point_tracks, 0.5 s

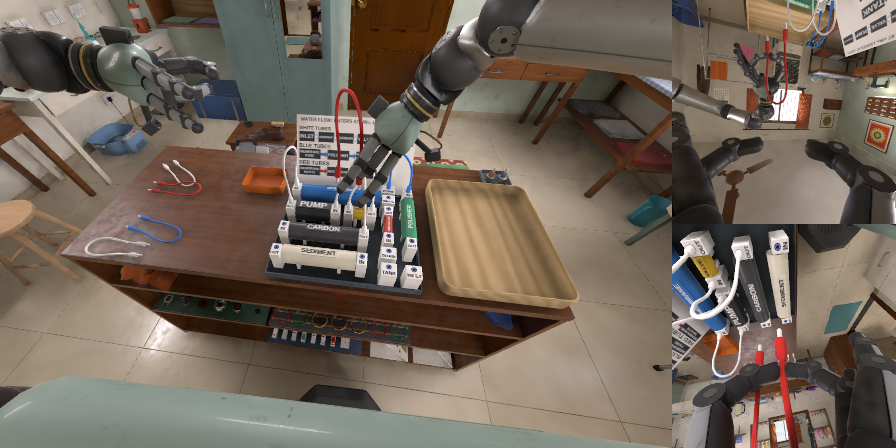R 43 -106 497, -56 54 62, -15 67 -72, 2, tips 0 -12 130, 23 79 145, 0 7 131, -23 78 145. L -193 -227 396, 98 1 21, -13 -75 65, 42, tips 0 31 129, 23 -103 129, 0 -29 131, -23 -103 129. Base. Head 6 50. Camera 1476, 0 -63 -77
0: (399.7, 122.2, 0.422)
1: (356.8, 167.1, 0.505)
2: (355.8, 172.9, 0.489)
3: (0.000, -0.012, 0.130)
4: (0.023, 0.079, 0.145)
5: (0.000, 0.007, 0.131)
6: (-0.023, 0.078, 0.145)
10: (127.7, 71.1, 0.372)
11: (217.4, 74.1, 0.416)
12: (210.2, 89.0, 0.376)
13: (0.000, 0.031, 0.129)
14: (0.023, -0.103, 0.129)
15: (0.000, -0.029, 0.131)
16: (-0.023, -0.103, 0.129)
base: (0.000, 0.000, 0.000)
head: (0.097, 0.881)

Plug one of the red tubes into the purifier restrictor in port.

0: (430.3, 130.2, 0.396)
1: (381.3, 168.7, 0.492)
2: (377.6, 173.3, 0.479)
3: (0.000, -0.006, 0.127)
5: (0.000, -0.002, 0.126)
10: (127.1, 71.5, 0.372)
11: (216.8, 74.4, 0.417)
12: (209.5, 89.2, 0.377)
15: (0.000, -0.029, 0.130)
16: (-0.023, -0.102, 0.130)
